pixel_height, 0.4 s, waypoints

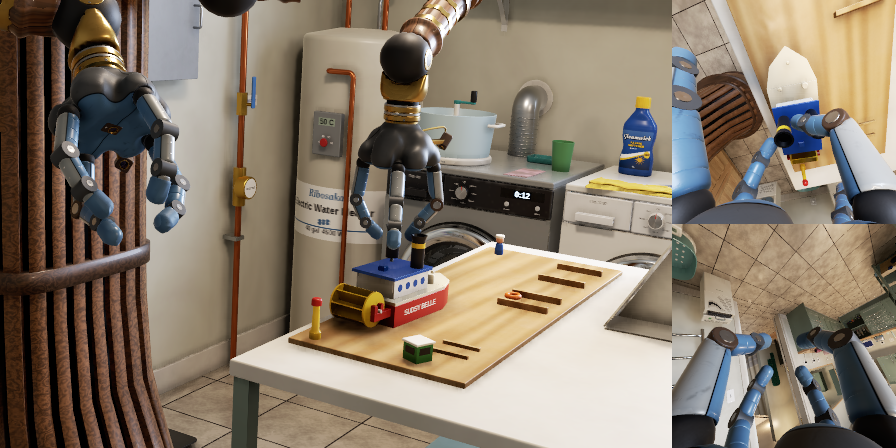R -201 219 1010, 34 67 -66, 65 -68 -35, 56, tips 0 -38 179, 38 0 179, 0 38 179, -38 0 179. L 116 356 1598, 0 100 0, 100 0 -7, 35, tips 0 27 179, 139 0 163, 0 -27 179, -142 0 161. Base. Camera 498, 1 22 98, 100 -6 0

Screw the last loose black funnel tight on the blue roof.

R132208279500500500499i500500500m500500500r500500500 L393228143500500500501t500500500i506500495m499501500r496500496 B500500500
